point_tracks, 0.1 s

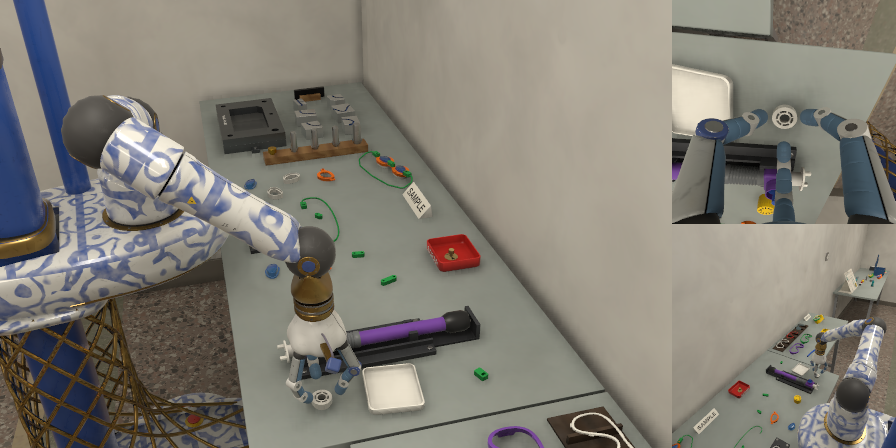R -24 256 1106, 5 86 51, -97 -7 22, 43, tips 0 -30 147, 26 15 147, -26 15 147. Base. Camera 819, -5 -86 -50
0: (314.8, 324.4, 1.045)
1: (339.4, 385.6, 1.099)
2: (300.9, 381.0, 1.113)
3: (0.000, -0.030, 0.147)
4: (0.026, 0.015, 0.147)
5: (-0.026, 0.015, 0.147)
base: (0.000, 0.000, 0.000)

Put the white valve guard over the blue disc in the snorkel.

0: (315.2, 326.1, 1.046)
1: (339.4, 387.1, 1.101)
2: (301.0, 382.3, 1.114)
4: (0.025, 0.015, 0.147)
